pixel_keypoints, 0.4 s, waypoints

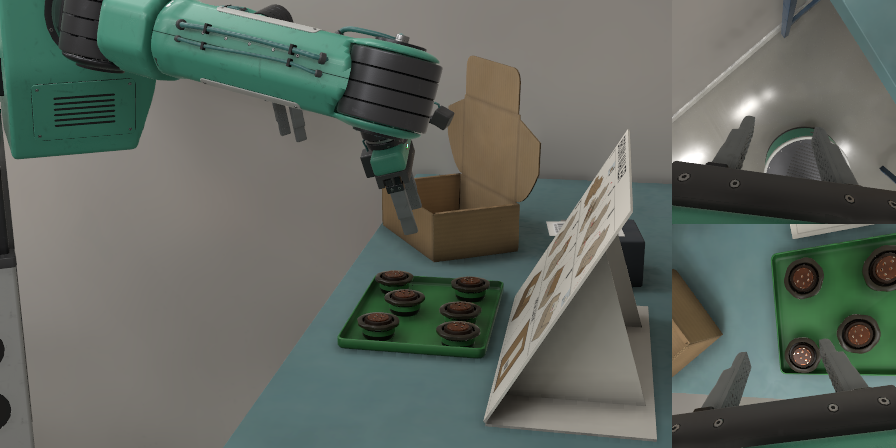R 113 -16 1678, 30 87 40, -13 45 -88, 73. L -84 -179 2168, 19 91 36, 47 24 -85, 60. Base. Camera 1475, -2 -96 -29

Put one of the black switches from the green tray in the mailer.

R527413504565494500543541506 L443273500 B500500500
